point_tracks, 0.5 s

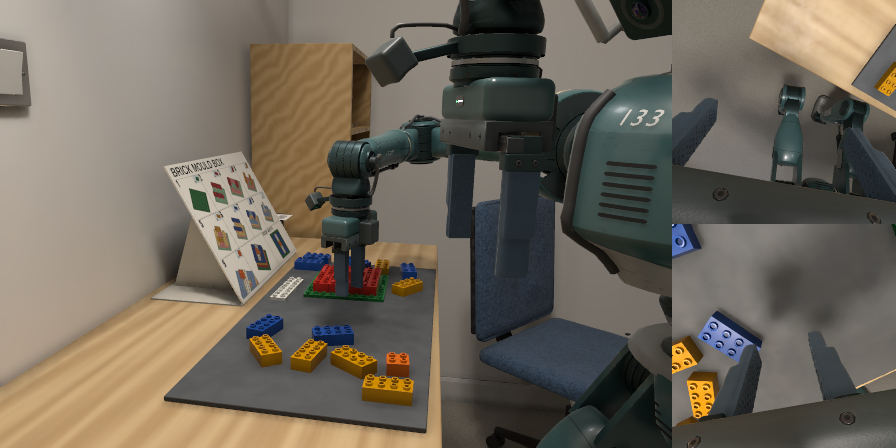R 23 102 910, -1 98 21, 50 -18 85, 42. L 115 12 428, -2 98 20, -8 -20 98, 110. Base. Camera 368, 2 -98 -20
0: (349.7, 213.5, 0.884)
1: (339.5, 288.8, 0.883)
2: (357.1, 278.6, 0.936)
10: (491.8, 82.2, 0.404)
11: (456.2, 222.2, 0.492)
12: (513.7, 261.0, 0.365)
base: (0.000, 0.000, 0.000)

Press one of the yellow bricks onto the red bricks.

0: (352.9, 243.6, 0.771)
1: (337.1, 328.7, 0.774)
2: (365.1, 317.0, 0.819)
10: (491.8, 82.3, 0.404)
11: (456.2, 222.3, 0.492)
12: (513.6, 261.2, 0.365)
